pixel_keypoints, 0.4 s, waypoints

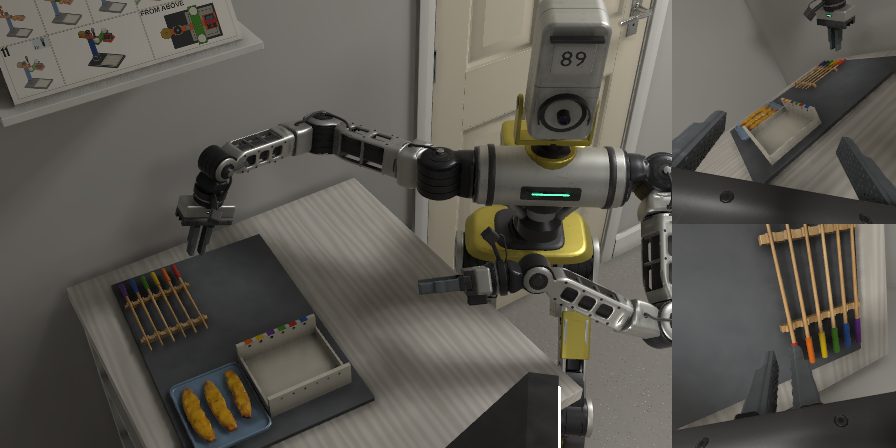R -299 53 1781, -28 84 46, -84 2 -54, 13. L 169 119 1580, -99 12 9, 10 1 100, 110. Base. Camera 1258, -4 -78 -63

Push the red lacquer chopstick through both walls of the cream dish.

R362450516357520515342521515 L650580500 B500500500
